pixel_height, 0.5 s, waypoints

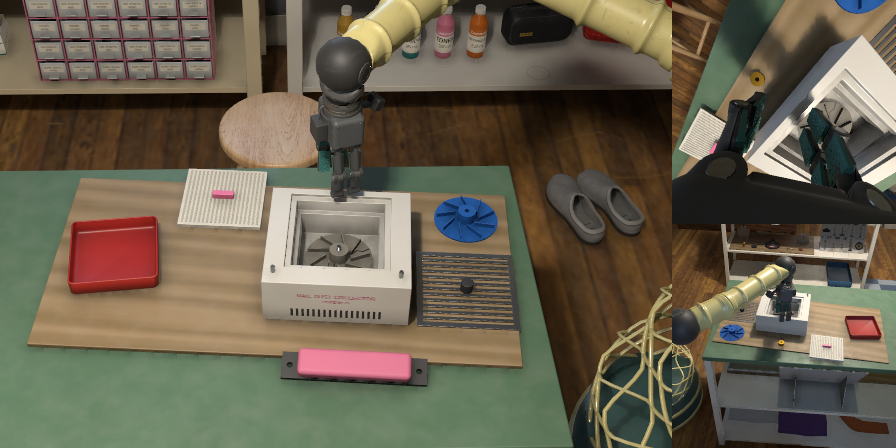R 25 1195 1327, -1 100 0, 34 1 -94, 56. Base. Camera 1332, 1 70 71, 100 -2 0

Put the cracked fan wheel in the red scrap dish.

R339221117500484500500 B500500500
